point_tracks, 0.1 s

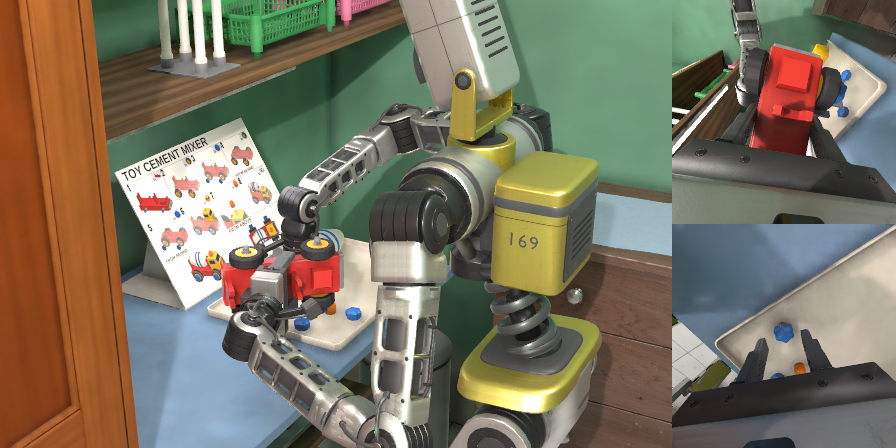R -64 157 1878, 1 92 39, -66 -28 69, 47. L -81 92 1695, 26 -37 89, 1 92 38, 70. Base. Camera 913, -1 -92 -38
0: (299.3, 248.3, 1.832)
1: (312.6, 312.8, 1.855)
2: (289.9, 300.8, 1.901)
10: (264.0, 309.3, 1.588)
11: (287.9, 301.2, 1.712)
12: (286.5, 253.4, 1.678)
base: (0.000, 0.000, 0.000)

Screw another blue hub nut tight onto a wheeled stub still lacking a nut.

0: (299.4, 249.3, 1.832)
1: (312.6, 313.7, 1.856)
2: (290.0, 301.7, 1.902)
10: (264.1, 308.9, 1.588)
11: (287.9, 298.0, 1.710)
12: (286.6, 255.6, 1.679)
